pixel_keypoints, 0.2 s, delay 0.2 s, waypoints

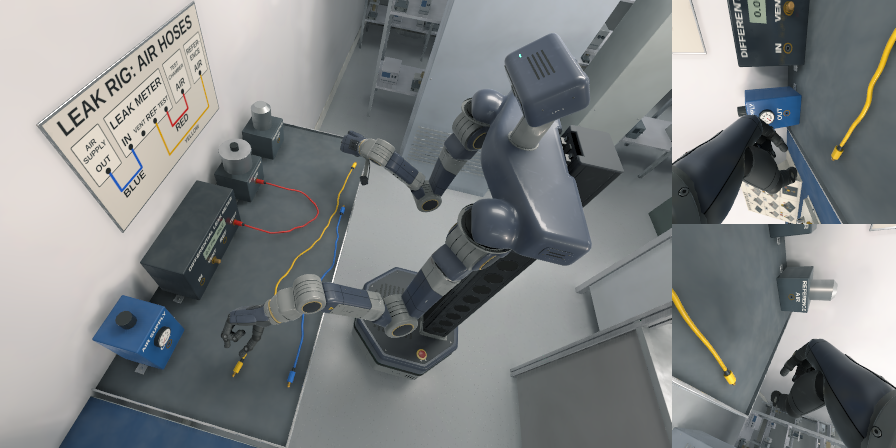R 68 -282 1230, 19 -20 96, -94 -31 12, 14, tips 15 26 124, 15 67 125, 7 43 74, -10 40 66, -22 39 59. L -240 295 787, -41 91 11, 88 42 -20, 14, tips 15 -26 124, 15 -67 125, 7 -43 74, -10 -40 66, -21 -39 60. Base. Camera 943, 9 -58 -81

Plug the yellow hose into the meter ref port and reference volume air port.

R512384504524389501514383503t500500500i500500500m500500500r500500500l500500500 L413625487401697488391689485t500500499i500500501m499500500r500500500l500500499 B500500500
